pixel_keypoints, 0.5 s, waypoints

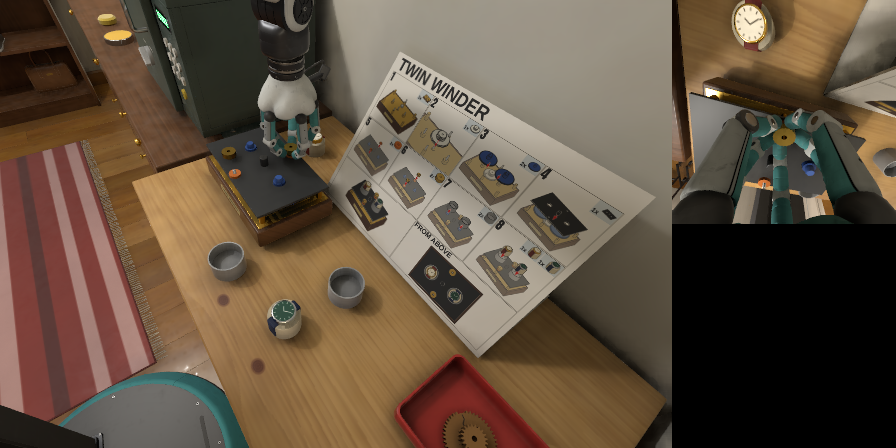R -90 -151 667, -6 65 76, -4 75 -65, 20, tips 0 -18 147, 17 -8 147, 13 13 146, -14 10 146, -17 -5 146. Camera 505, 5 -65 -76

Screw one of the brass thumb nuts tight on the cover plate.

R451288483455366490452388480t500494499i507499499m503505500r497505500l494498500
